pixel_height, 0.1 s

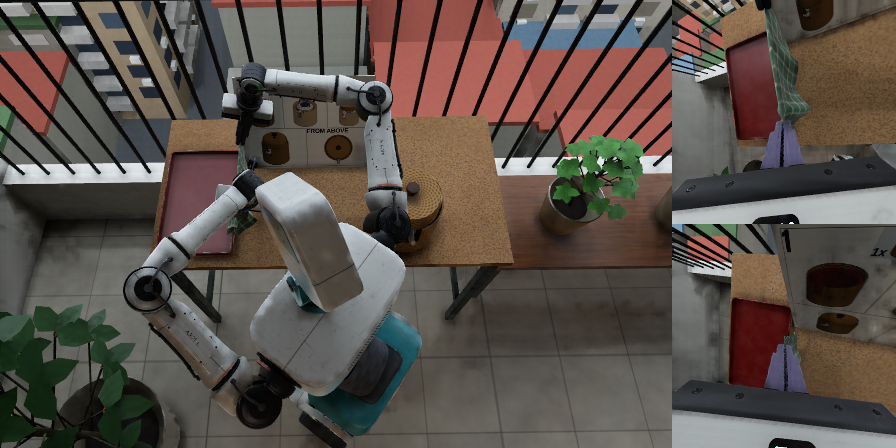R -284 1144 818, -30 95 -2, 95 30 2, 2. L -276 1147 586, -31 92 24, 95 32 2, 2. Base. Camera 1335, 0 90 43, 100 1 0

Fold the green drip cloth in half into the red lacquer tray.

R224137194500501511501 L218208191500500510499 B500500500
